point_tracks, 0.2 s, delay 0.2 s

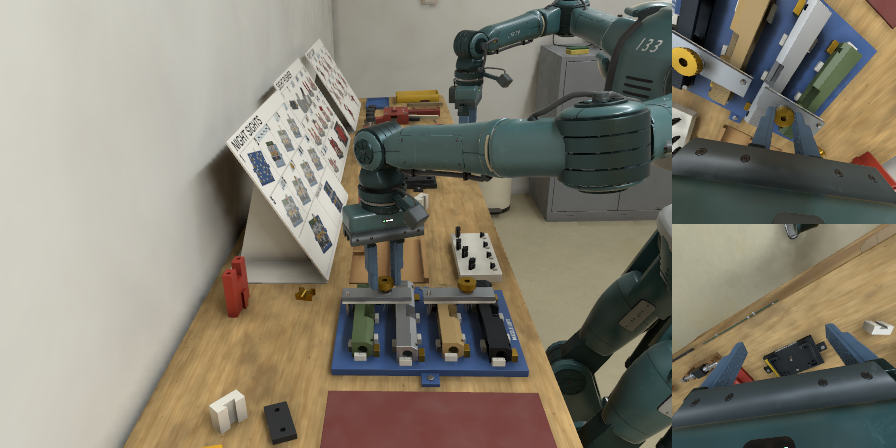R 318 -217 1397, 6 91 41, -35 40 -84, 110. L 74 83 884, 6 91 41, -97 15 -20, 25. Base. Camera 510, -6 -91 -41
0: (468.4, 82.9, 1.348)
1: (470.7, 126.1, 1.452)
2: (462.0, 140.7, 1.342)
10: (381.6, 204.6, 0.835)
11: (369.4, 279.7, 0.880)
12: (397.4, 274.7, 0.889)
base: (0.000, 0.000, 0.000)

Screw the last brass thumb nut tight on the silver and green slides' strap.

0: (468.2, 82.9, 1.347)
1: (470.6, 126.0, 1.451)
2: (461.8, 140.6, 1.342)
10: (381.6, 205.3, 0.836)
11: (378.1, 276.1, 0.890)
12: (389.1, 279.5, 0.879)
